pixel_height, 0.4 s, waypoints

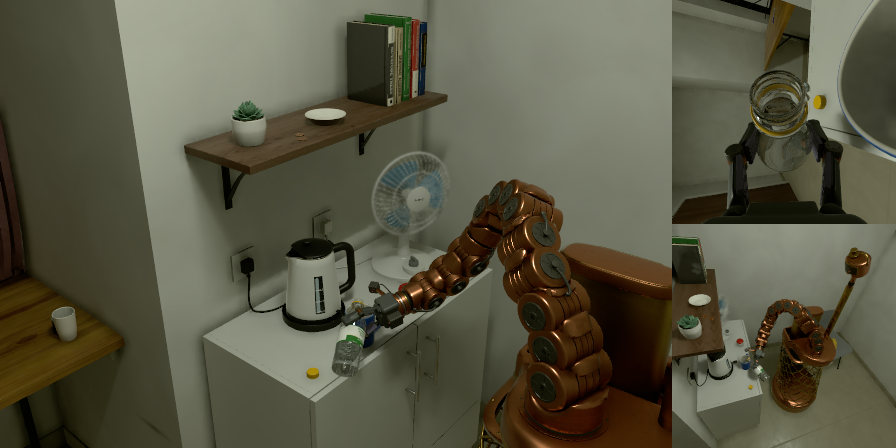R 16 930 1374, -89 25 -38, 14 95 29, 59. Camera 1042, -1 42 91, 100 2 0

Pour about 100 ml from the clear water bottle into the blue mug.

R348323130527499494488
